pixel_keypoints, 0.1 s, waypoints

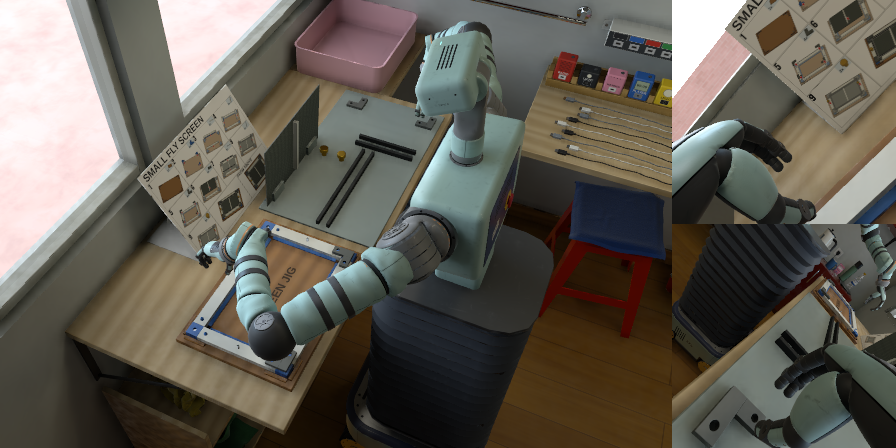R 283 -365 2075, 0 67 74, -42 67 -61, 36, tips 13 15 104, 17 63 106, 3 64 105. L -289 104 1585, -9 63 77, 90 39 -21, 42, tips 12 -12 105, 18 -66 105, 3 -66 105. Base. Camera 1384, 0 -66 -75

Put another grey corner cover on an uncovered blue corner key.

R590296510588333511582349508t500500500i501499499m500500500 L379518499391569500372556499t500500500i500500500m500500500 B500501500
